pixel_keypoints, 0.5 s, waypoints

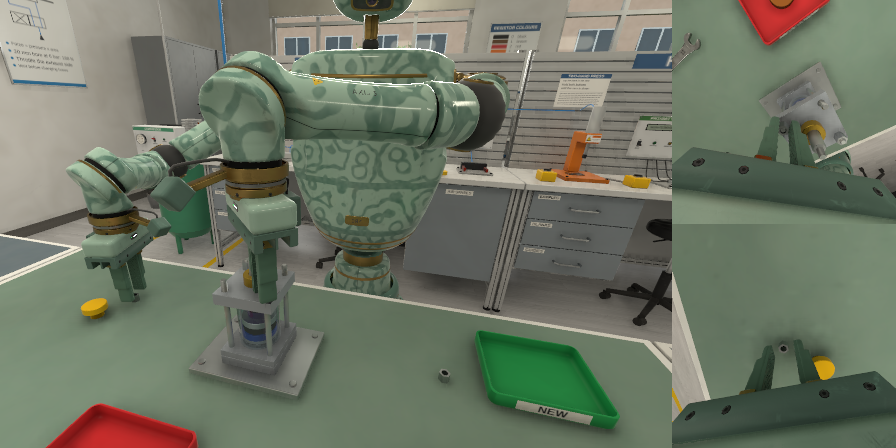R -373 119 562, -3 93 37, 3 37 -93, 28. L -88 77 375, -2 93 36, -51 -32 80, 15. Base. Camera 351, 2 -93 -37

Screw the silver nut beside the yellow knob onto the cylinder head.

R284515512303598490296609530 L434450524434579520444600522 B500500500
